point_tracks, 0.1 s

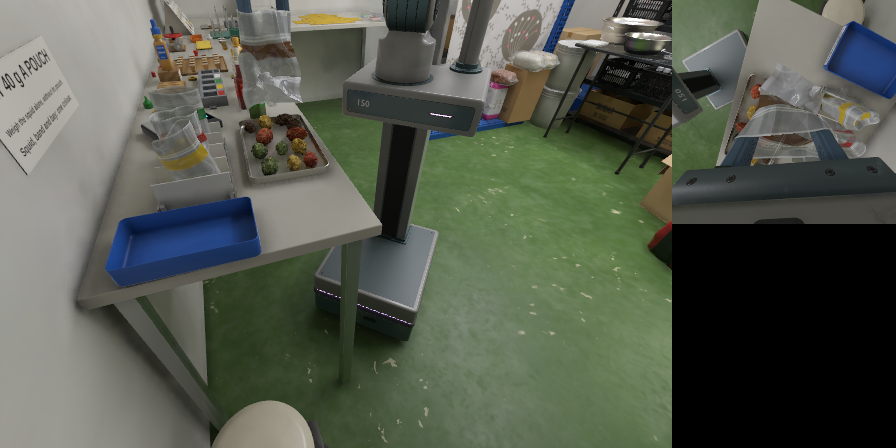R -121 -342 538, 0 75 66, -69 48 -54, 63. Base. Camera 1236, 0 -75 -66
0: (254.3, -64.9, 0.458)
1: (284.5, 25.6, 0.561)
2: (246.3, 32.0, 0.515)
base: (0.000, 0.000, 0.000)

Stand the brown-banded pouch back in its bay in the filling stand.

0: (234.3, -64.4, 0.472)
1: (268.3, 24.4, 0.572)
2: (226.5, 29.5, 0.531)
